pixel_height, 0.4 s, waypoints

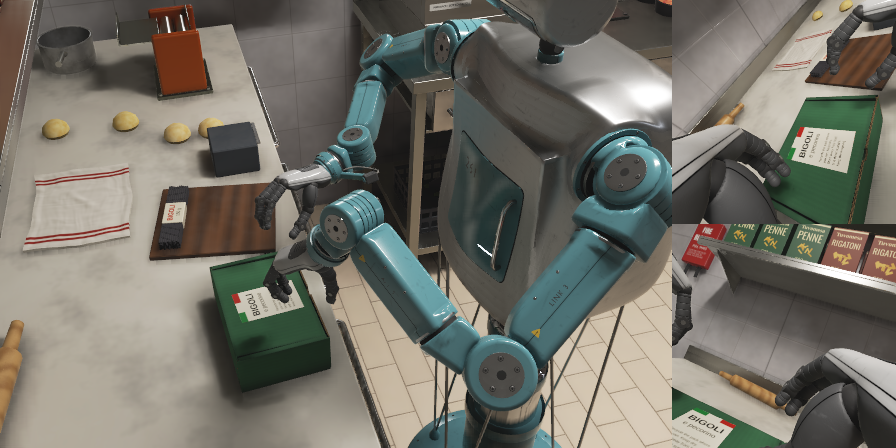R -126 829 1045, -37 72 -59, -78 -59 -23, 45, tips 15 17 125, 21 77 126, 4 77 126. L -68 808 842, 11 99 9, 95 -8 -29, 60, tips 15 -9 124, 21 -84 125, 4 -84 126. Base. Camera 987, -2 62 78, 100 3 0

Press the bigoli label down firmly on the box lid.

done
